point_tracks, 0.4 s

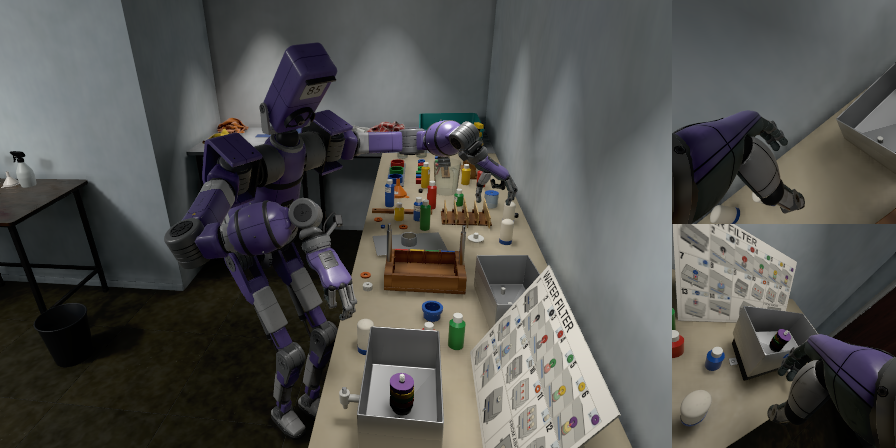R 7 187 1061, 5 90 43, 50 35 -79, 44, tips 15 17 125, 24 76 126, 6 77 125, -10 40 66. L 495 -76 1474, 4 90 43, -96 -7 26, 71, tips 15 -3 124, 24 -89 125, 6 -90 125, -10 -40 66. Base. Camera 818, -4 -90 -43
0: (335.7, 259.6, 1.010)
1: (331.0, 299.0, 1.086)
2: (345.5, 312.9, 1.036)
3: (0.015, 0.017, 0.125)
4: (0.024, 0.076, 0.126)
5: (0.006, 0.077, 0.125)
6: (-0.010, 0.040, 0.066)
10: (496.7, 162.0, 1.423)
11: (477.6, 197.8, 1.486)
12: (508.1, 199.6, 1.463)
13: (0.015, -0.003, 0.124)
14: (0.024, -0.089, 0.125)
15: (0.006, -0.090, 0.125)
16: (-0.010, -0.040, 0.066)
base: (0.000, 0.000, 0.000)

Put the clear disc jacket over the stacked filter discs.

0: (335.9, 259.2, 1.010)
1: (331.2, 298.6, 1.087)
2: (345.6, 312.5, 1.036)
5: (0.006, 0.076, 0.125)
10: (496.7, 162.0, 1.424)
11: (477.7, 197.7, 1.487)
12: (508.1, 199.5, 1.464)
13: (0.015, -0.004, 0.124)
14: (0.024, -0.090, 0.125)
15: (0.006, -0.089, 0.125)
16: (-0.010, -0.041, 0.065)
base: (-0.032, 0.056, 0.033)
